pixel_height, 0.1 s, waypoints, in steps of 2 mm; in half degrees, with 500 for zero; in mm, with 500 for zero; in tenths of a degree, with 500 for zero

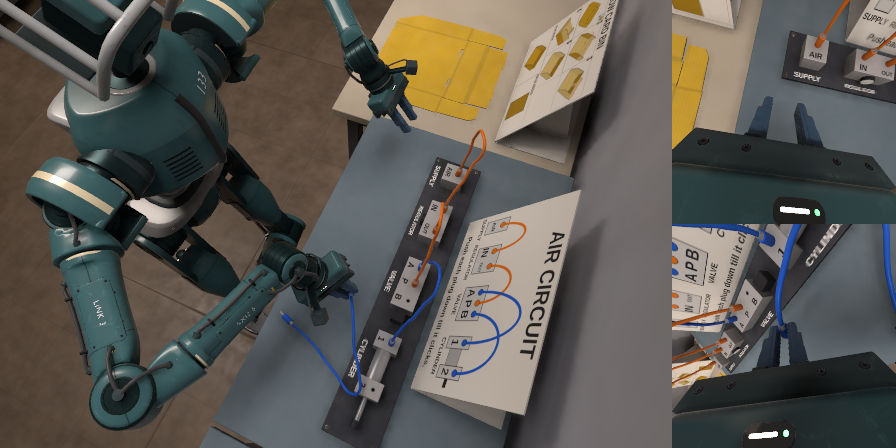R -21 870 269, 49 87 3, -77 45 -45, 12. L 133 866 697, 55 79 -26, -42 0 -91, 32. Base. Camera 1836, -5 90 44, 100 5 0

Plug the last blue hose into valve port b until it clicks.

R367284484464488486488 L408121485500500499500 B500500500
